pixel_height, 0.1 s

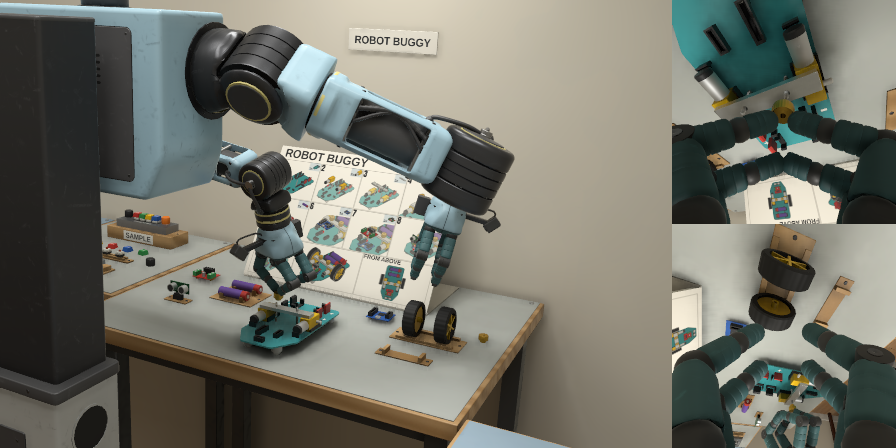R 172 403 1244, -24 97 3, -12 0 -99, 30, tips 19 -23 130, 19 23 131, -19 23 131, -19 -23 131. L -65 462 1270, 19 97 15, -63 0 77, 6, tips 19 10 109, 19 -12 110, -19 -6 108, -19 6 107. Base. Camera 534, 1 25 97, 100 -4 0

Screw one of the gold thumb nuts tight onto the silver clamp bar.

R425270130500500500501t500500500i500501500r500500500 L287291071500500500494t500498499i500505497m500501500r500501500 B500500500
